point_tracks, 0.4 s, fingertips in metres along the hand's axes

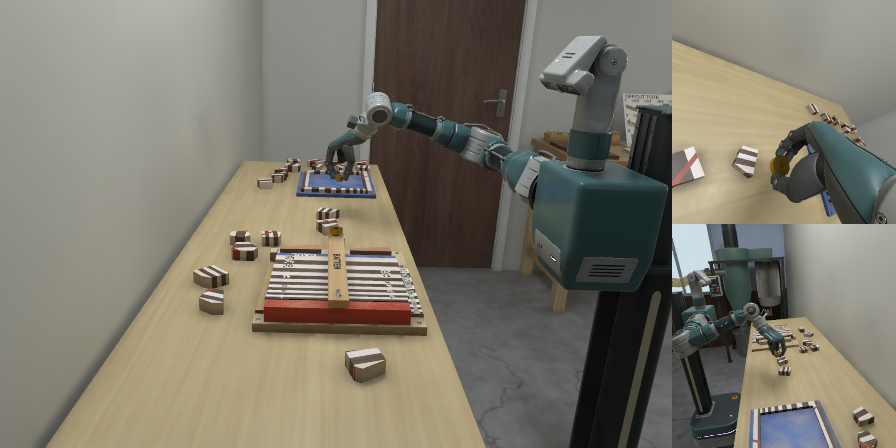R 12 -141 1596, -3 95 32, -83 -20 51, 23, tips 16 28 124, 24 66 125, 6 66 126, -10 41 57, -22 42 51. Base. Camera 1316, 3 -95 -32
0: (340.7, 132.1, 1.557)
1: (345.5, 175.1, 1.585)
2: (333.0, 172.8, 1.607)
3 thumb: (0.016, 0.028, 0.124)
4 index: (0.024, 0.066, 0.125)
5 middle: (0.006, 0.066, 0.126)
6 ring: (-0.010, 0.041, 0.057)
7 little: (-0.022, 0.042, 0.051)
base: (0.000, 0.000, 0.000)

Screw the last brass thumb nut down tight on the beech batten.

0: (340.4, 140.0, 1.443)
1: (344.2, 185.2, 1.480)
2: (333.9, 184.6, 1.482)
3 thumb: (0.017, 0.049, 0.117)
4 index: (0.022, 0.056, 0.123)
5 middle: (0.006, 0.054, 0.121)
6 ring: (-0.010, 0.042, 0.057)
7 little: (-0.021, 0.042, 0.051)
